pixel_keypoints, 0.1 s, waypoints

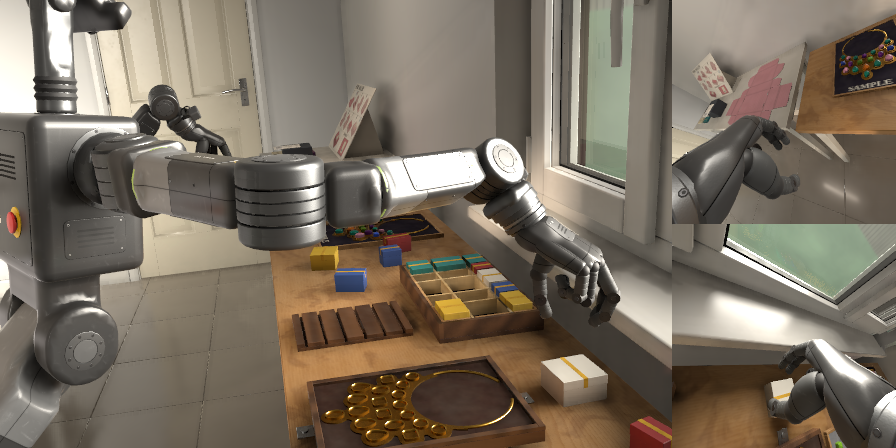R 316 118 843, 9 96 28, 89 5 -45, 47, tips 15 16 124, 24 77 125, 6 78 125, -10 41 64, -21 39 58. L -311 -128 1608, 8 96 28, -72 25 -65, 47, tips 15 -16 125, 24 -78 126, 6 -78 126, -10 -40 66, -22 -39 59. Base. Camera 466, -8 -96 -28

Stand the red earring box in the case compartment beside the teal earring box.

R749516453719641462776655448t500500500i500500500m500500500r500500501l500499501 L373355500367428499391420502t500500500i500500500r500500500l500500499 B500500500
